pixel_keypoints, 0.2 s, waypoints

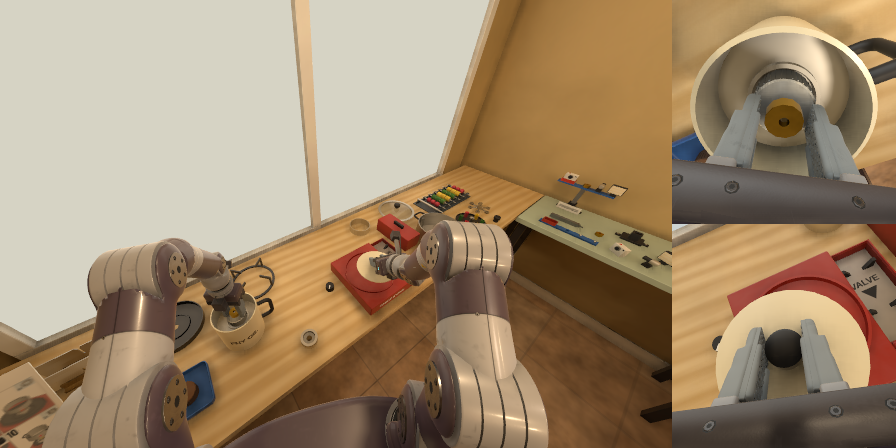R 146 127 789, -25 4 97, 94 -20 26, 31. L -329 283 725, 0 78 63, 100 1 -2, 41. Base. Camera 812, 0 -77 -63

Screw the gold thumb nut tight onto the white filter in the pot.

R557559500538553505543551495 L386596500401629501395628499 B500500500
